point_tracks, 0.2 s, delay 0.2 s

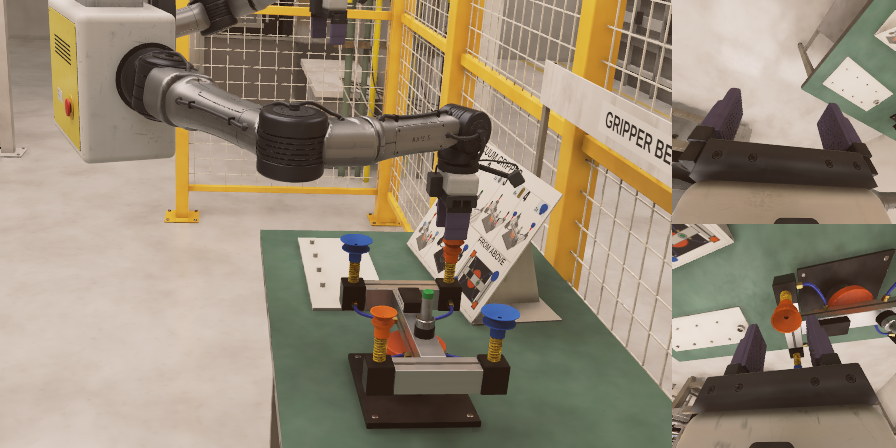R 199 4 1518, -5 94 34, 11 35 -93, 51. L -20 -466 2188, -6 94 34, 45 33 -83, 94. Camera 740, 6 -94 -34
0: (457.7, 158.2, 1.477)
1: (445.9, 218.1, 1.551)
2: (455.6, 232.7, 1.485)
10: (329.6, -14.2, 2.147)
11: (337.2, 39.1, 2.141)
12: (316.9, 32.1, 2.235)

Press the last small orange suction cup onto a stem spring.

0: (426.7, 120.6, 1.481)
1: (416.2, 182.2, 1.555)
2: (424.6, 195.0, 1.489)
10: (329.7, -13.9, 2.147)
11: (337.3, 39.4, 2.141)
12: (316.9, 32.4, 2.235)
